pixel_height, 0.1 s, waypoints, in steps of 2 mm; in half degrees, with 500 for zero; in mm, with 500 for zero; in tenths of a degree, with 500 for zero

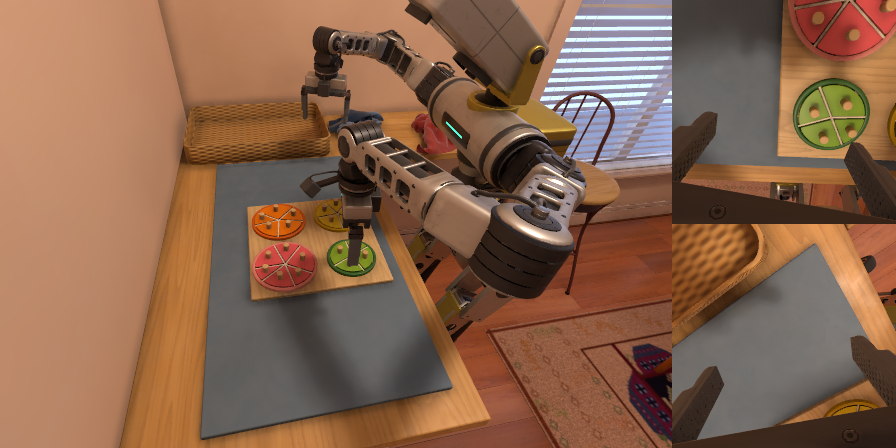R -12 471 1022, 0 100 0, 99 0 -16, 110. L 51 489 522, -1 100 1, -3 -1 100, 110. Base. Camera 1497, 3 66 75, 100 -4 0

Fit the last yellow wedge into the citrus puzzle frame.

R324116513501499499500 L371282512500475500500 B500500500
